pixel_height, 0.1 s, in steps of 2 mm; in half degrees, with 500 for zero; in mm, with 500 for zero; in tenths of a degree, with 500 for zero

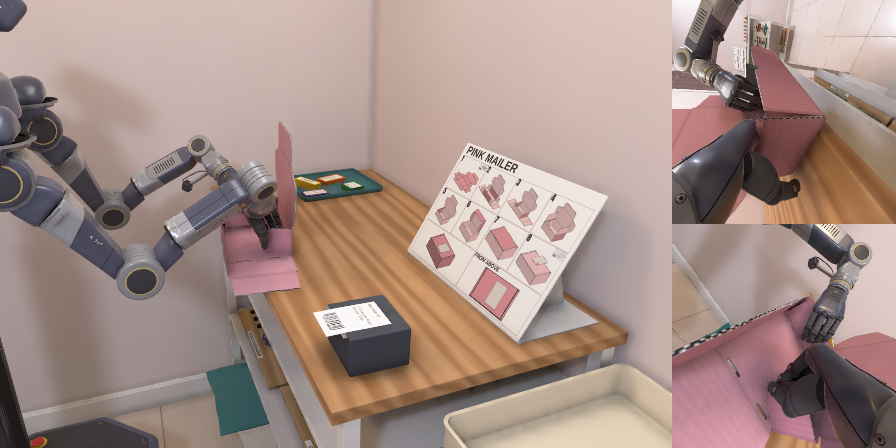R -167 535 1197, 31 93 19, -48 -1 88, 0, tips 29 41 121, 21 48 125, 5 38 120, -12 47 122, -27 49 109. L -227 536 1393, 64 75 16, -27 2 96, 47, tips 15 -16 125, 21 -79 126, 4 -78 126, -12 -79 121, -28 -81 110. Base. Camera 1419, 0 38 93, 100 0 0

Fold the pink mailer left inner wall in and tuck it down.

R267241442501500500500t492530484i497475486m501495496r500500500l500500500 L254212441500500499499t500500500i500504500m500498500r500500500l500499500 B500500500
